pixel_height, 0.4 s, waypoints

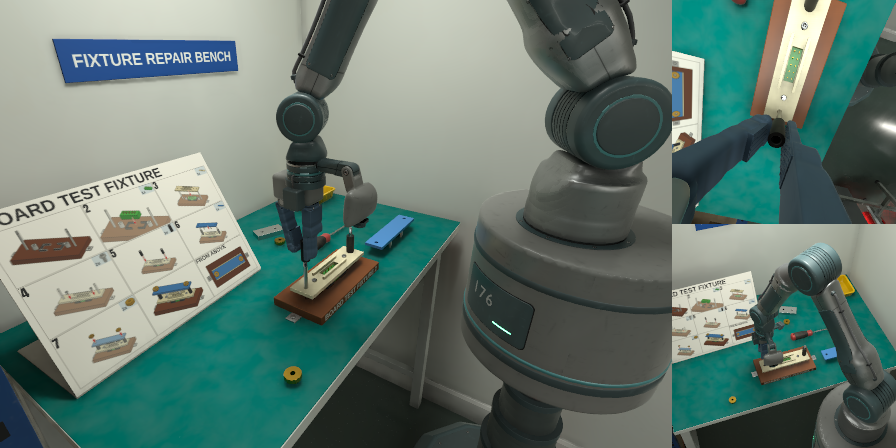R -53 350 615, 0 100 0, 84 0 -55, 17. Base. Camera 483, 0 43 90, 100 0 0

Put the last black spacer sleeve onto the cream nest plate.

R306253128500500500497 B500500500
